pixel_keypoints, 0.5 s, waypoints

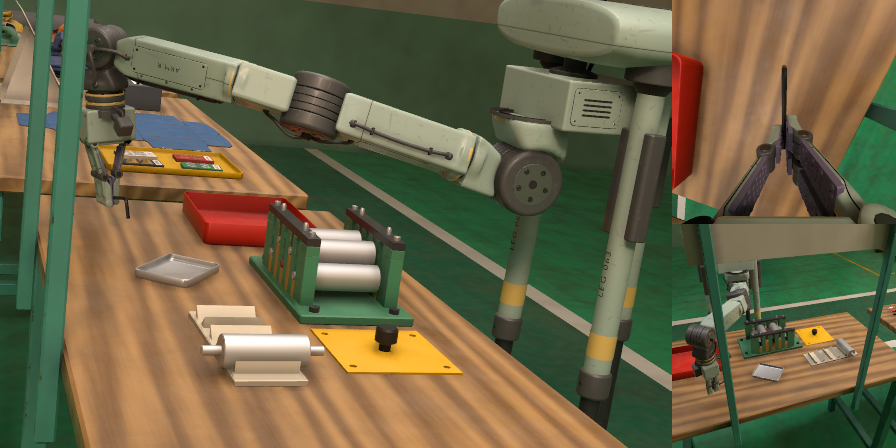R -380 -49 1875, -1 97 25, -83 13 -54, 3. Base. Camera 474, 13 -97 -22

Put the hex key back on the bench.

R290381505301483507291486508 B500500500
